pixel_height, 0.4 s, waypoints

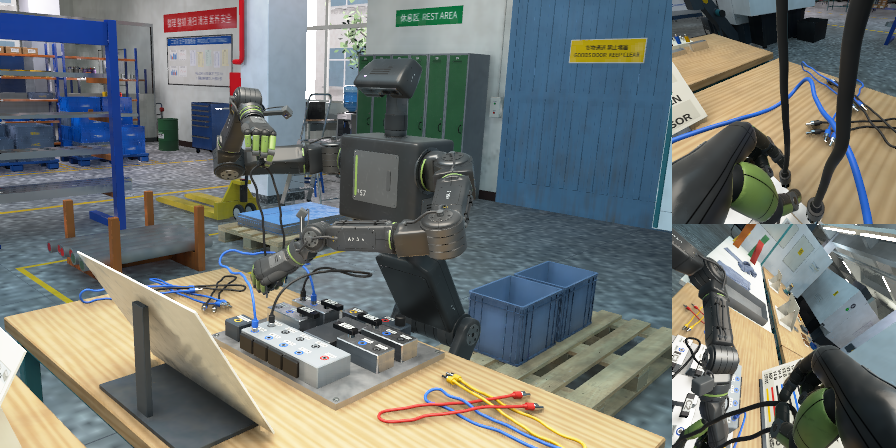R -163 209 1467, 5 95 -31, 39 -31 -87, 0, tips 17 34 107, 19 50 108, 7 45 63, -10 43 56, -22 42 51. L -158 506 1471, -11 83 55, 97 -2 24, 15, tips 15 -26 124, 15 -68 126, 6 -43 74, -10 -40 66, -21 -39 60. Base. Camera 612, 1 23 97, 100 -3 0

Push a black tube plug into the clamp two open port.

R264168403t501508496i502492494m500500500r500500500l501499501 L267285106500500500501t500500501i500500500m500499500r500500499l500500500 B500500500
